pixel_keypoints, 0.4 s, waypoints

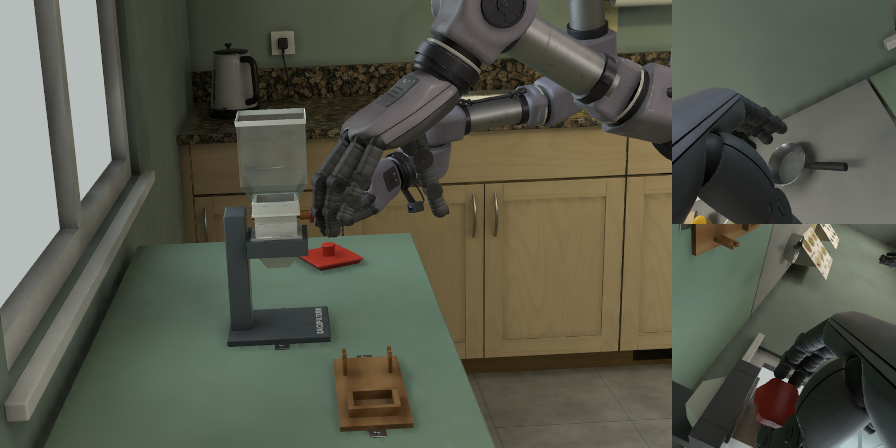R -17 -18 1723, -95 30 5, 4 28 -96, 45, tips 15 18 124, 23 77 125, 5 77 125, -12 42 57, -28 40 52. L 45 -12 1011, 4 96 28, 96 -11 26, 96, tips 15 12 123, 26 -105 124, 5 -106 125, -16 -106 122, -40 -102 103. Base. Camera 660, -4 -96 -28

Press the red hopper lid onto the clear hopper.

R559449500489473501491490499t500498500i500501500m500501500r500498509l500498507 L542297500 B500500500
